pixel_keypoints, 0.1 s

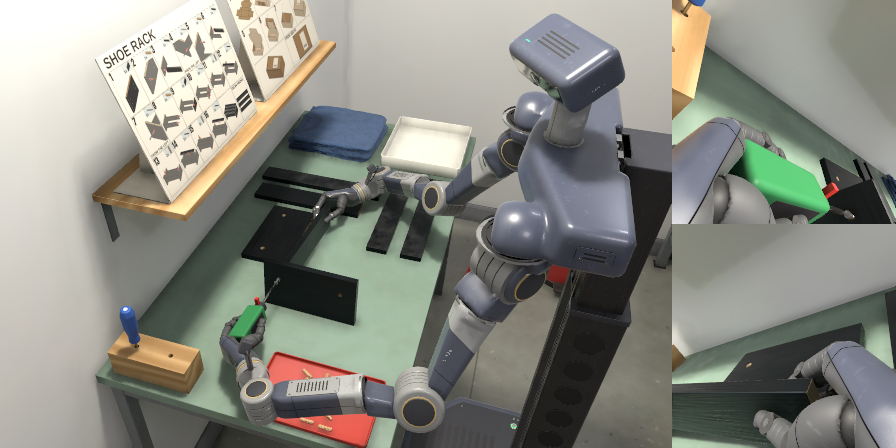R -35 -7 1717, -35 82 -44, -93 -31 18, 7, tips 29 40 122, 19 62 125, 8 60 127, -12 58 122, -25 57 109. L -191 221 1323, 30 -50 81, 94 3 -33, 35, tips 14 -23 124, 20 -73 125, 4 -73 125, -13 -67 121, -28 -69 109. Base. Camera 1093, 0 -79 -62

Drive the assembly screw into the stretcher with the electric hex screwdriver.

R502454503491505503486503502t494540474i501474488m497480491r501491497l497498500 L393693507425642508409639504t501454478i501532488m501518493r500499500l500500500 B500500500
